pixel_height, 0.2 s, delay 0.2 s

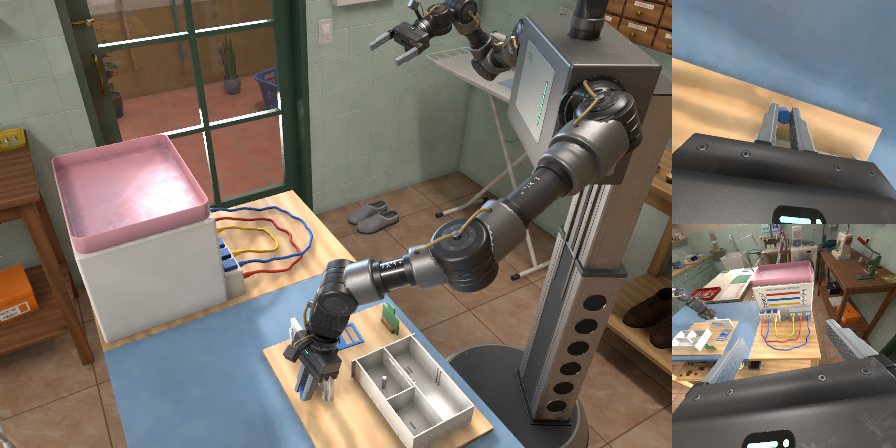R 145 537 1604, -79 31 -53, -58 -10 81, 110. L -72 961 739, -28 94 -20, -56 1 83, 17. Camera 1010, 0 58 81, 100 0 0

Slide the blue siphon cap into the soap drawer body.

R385052473500500500500 L313364124500506500483
